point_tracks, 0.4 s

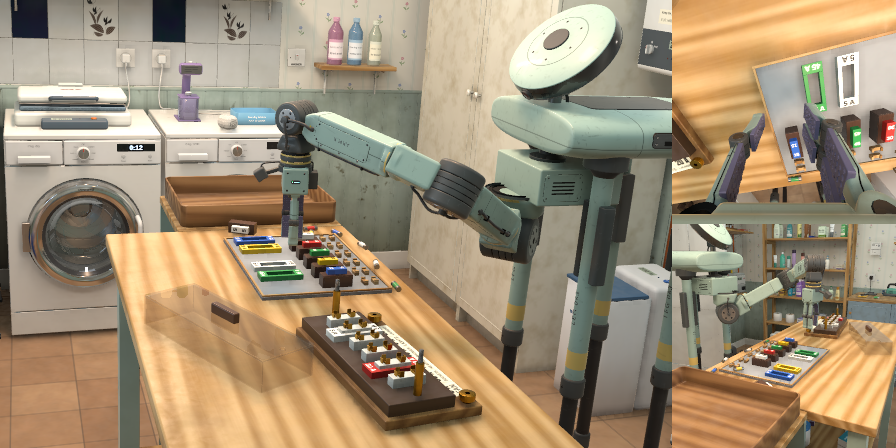R -91 19 1942, -5 96 28, -8 -28 96, 47. Base. Camera 708, 6 -96 -28
0: (293.9, 176.6, 1.909)
1: (292.2, 236.8, 1.910)
2: (291.0, 227.5, 1.974)
base: (0.000, 0.000, 0.000)

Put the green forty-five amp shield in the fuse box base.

0: (282.5, 199.0, 1.980)
1: (284.0, 256.9, 1.984)
2: (276.6, 247.3, 2.044)
